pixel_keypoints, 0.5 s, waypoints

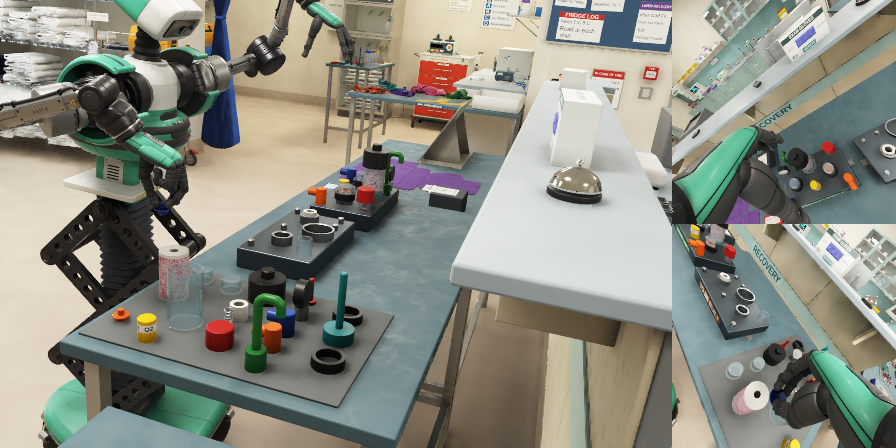R -326 -44 1189, -8 94 33, 98 2 19, 9, tips 14 34 124, 24 58 126, 6 57 125, -10 43 58, -22 41 53. L -26 -454 1700, -8 94 33, -97 -15 18, 96, tips 15 12 123, 21 -106 124, 4 -106 125, -13 -107 122, -28 -104 102. Base. Camera 575, 8 -94 -33

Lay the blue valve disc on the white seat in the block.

R372318560366407559376408557t501507498i500495499m500499500r500500500l500500500 L493178500 B500500500
